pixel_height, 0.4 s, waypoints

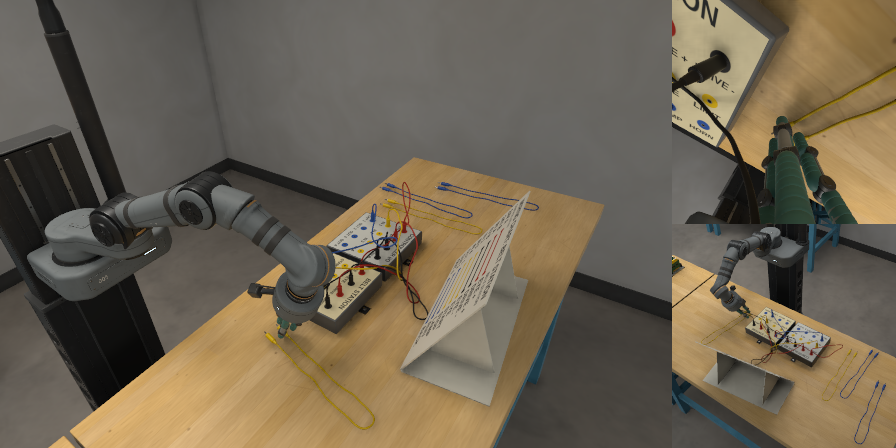R -163 799 759, -29 89 34, 58 45 -68, 24. Base. Camera 832, -3 56 83, 100 5 0

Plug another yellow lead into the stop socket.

R283328018501501502500 B500500500
